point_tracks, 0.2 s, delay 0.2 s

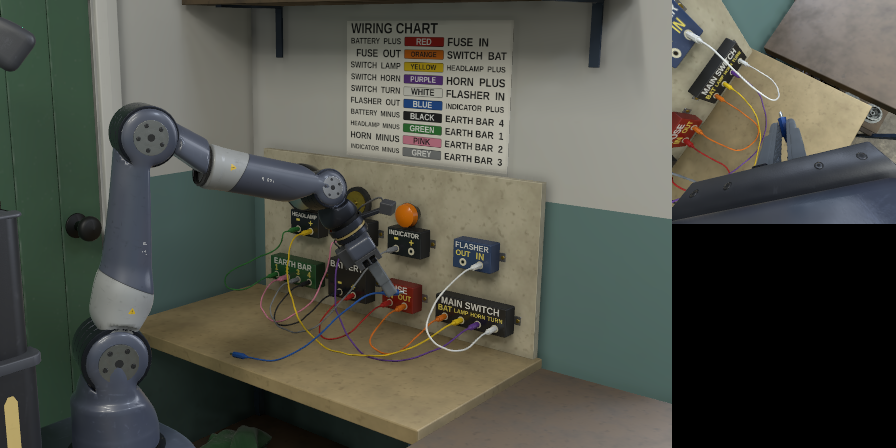R 97 118 1630, 54 81 24, 11 22 -97, 10. Base. Camera 1432, 0 -98 -22
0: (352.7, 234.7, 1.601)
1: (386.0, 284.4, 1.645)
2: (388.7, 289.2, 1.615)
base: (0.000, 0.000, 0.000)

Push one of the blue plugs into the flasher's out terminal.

0: (383.5, 222.7, 1.622)
1: (411.3, 270.1, 1.678)
2: (416.3, 272.8, 1.661)
